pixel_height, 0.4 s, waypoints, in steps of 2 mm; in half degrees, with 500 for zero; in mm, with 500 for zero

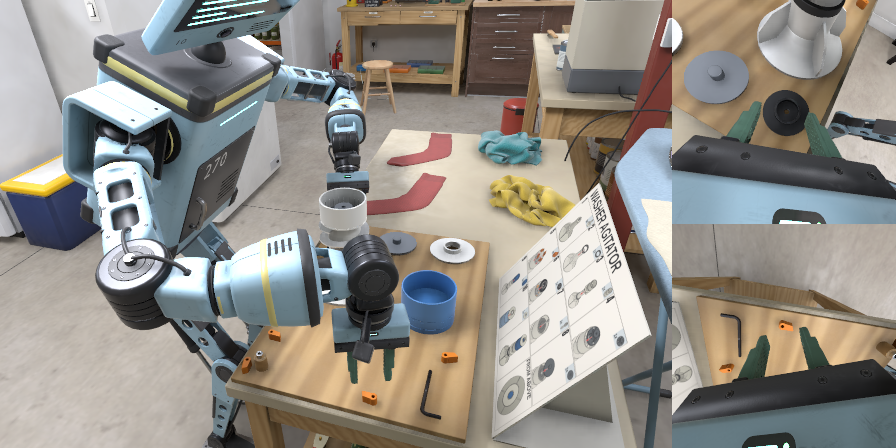R 26 590 519, 0 100 0, -100 0 -6, 43. L 5 618 1060, 1 72 -70, -100 0 -1, 62. Camera 1443, -3 51 86, 100 5 0

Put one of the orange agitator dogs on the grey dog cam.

R370383413500500500493 L349217413
